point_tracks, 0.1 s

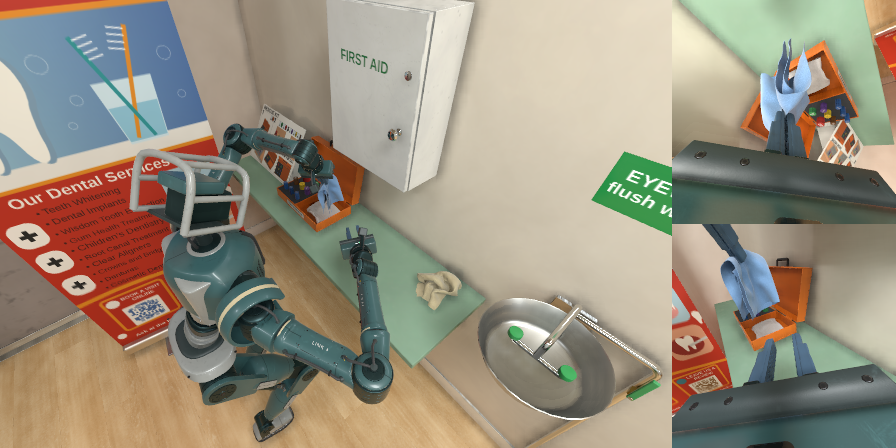R 59 22 1068, -12 -54 83, 98 -22 0, 24. L -42 -156 1110, 24 27 93, -96 -8 27, 2. Base. Camera 935, -4 -73 -69
0: (358.5, 250.7, 0.968)
1: (345.9, 230.8, 1.068)
2: (358.3, 228.1, 1.068)
10: (313.3, 165.1, 0.998)
11: (320.5, 179.8, 1.113)
12: (326.3, 180.0, 1.107)
base: (0.000, 0.000, 0.000)

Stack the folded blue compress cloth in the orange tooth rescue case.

0: (354.8, 249.1, 0.979)
1: (342.9, 227.3, 1.074)
2: (355.3, 225.2, 1.074)
10: (316.9, 166.1, 0.989)
11: (322.2, 181.1, 1.104)
12: (327.6, 180.8, 1.100)
